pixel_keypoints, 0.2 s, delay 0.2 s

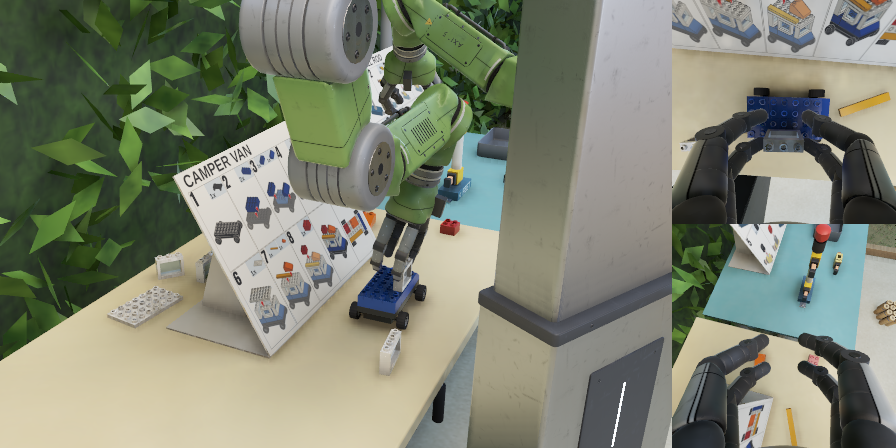R 145 -228 1436, 10 52 85, 98 8 -16, 32, tips 18 -24 147, 18 24 147, -18 24 147, -18 -24 146. L 94 59 1192, -22 85 47, 39 -36 85, 37, tips 18 27 147, 18 -26 146, -18 -29 147, -18 29 147. Base. Camera 629, 0 -92 -40

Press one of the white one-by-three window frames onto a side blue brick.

Rt500500500i500500500m500500499r500500500 L577459500562544502550567499t500499500i500500501m500530489r500470489 B500500500
